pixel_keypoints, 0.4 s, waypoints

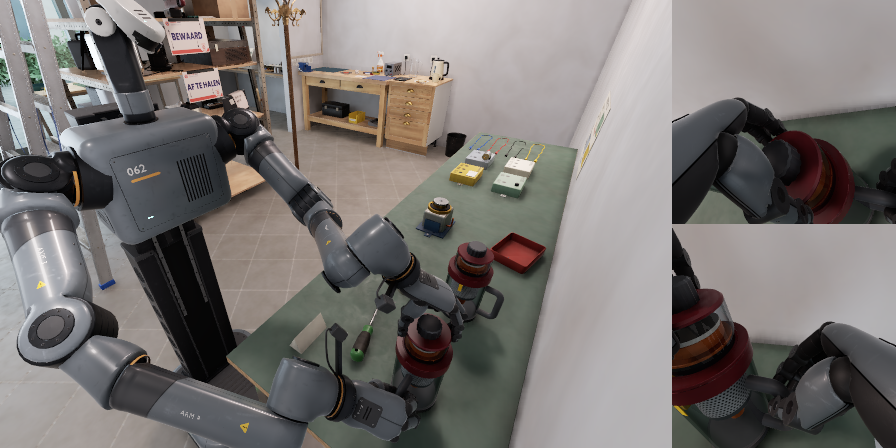R 116 317 563, 42 30 85, 79 34 -51, 9, tips 16 33 123, 25 59 124, 6 60 124, -14 43 56. L 169 198 569, 0 83 56, -100 0 0, 75, tips 16 -3 124, 28 -94 125, 6 -93 124, -13 -41 62. Camera 686, 0 -83 -56

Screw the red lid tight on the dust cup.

R542775500556749496567759505t505530487i499484494m500488495r500500500 L601590502572640542609679459t503472498i499516501m500515499r500499496
